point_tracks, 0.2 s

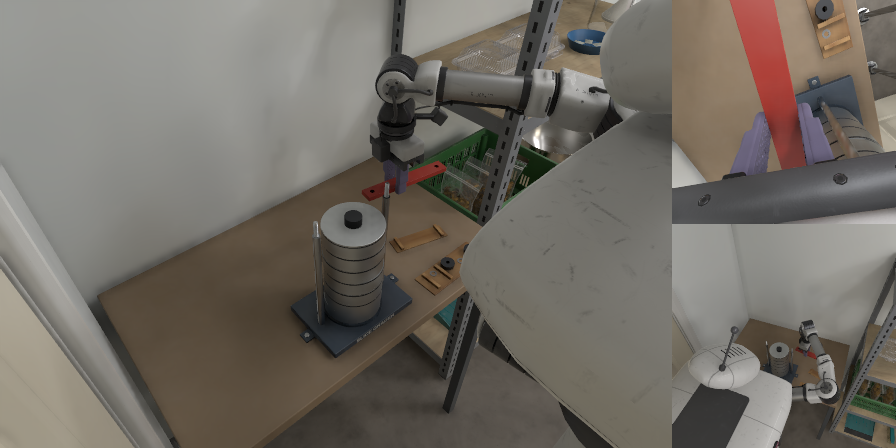R 119 -83 947, 7 71 70, 50 58 -64, 27. Base. Camera 809, -2 -73 -68
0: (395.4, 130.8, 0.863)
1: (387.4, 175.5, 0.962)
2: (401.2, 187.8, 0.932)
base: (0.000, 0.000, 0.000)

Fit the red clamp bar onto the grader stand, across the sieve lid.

0: (387.9, 112.3, 0.819)
1: (384.1, 164.5, 0.910)
2: (390.5, 169.8, 0.897)
